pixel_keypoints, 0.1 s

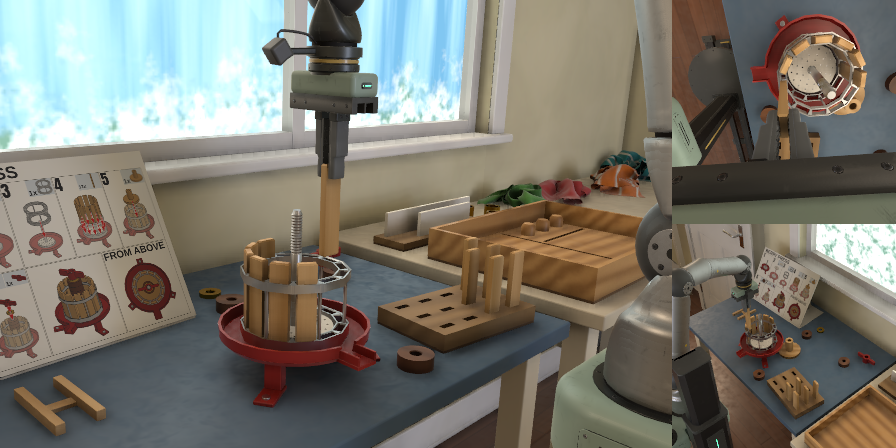R -6 -71 884, -3 97 24, -71 -19 68, 9. Base. Camera 434, 3 -97 -23

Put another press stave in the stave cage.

R497279502500423505489419498 B500500500
